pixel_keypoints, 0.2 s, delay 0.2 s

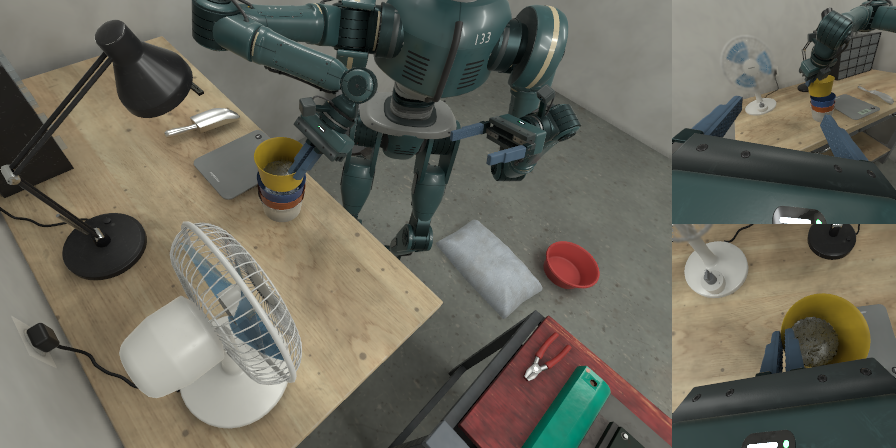R -80 -108 773, -59 70 39, -68 -70 23, 6. L 273 -154 745, -94 27 -21, -33 -54 77, 110. Camera 781, 9 -56 -82

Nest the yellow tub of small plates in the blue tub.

R493346509462421510455411508 L686363500617366500657404500
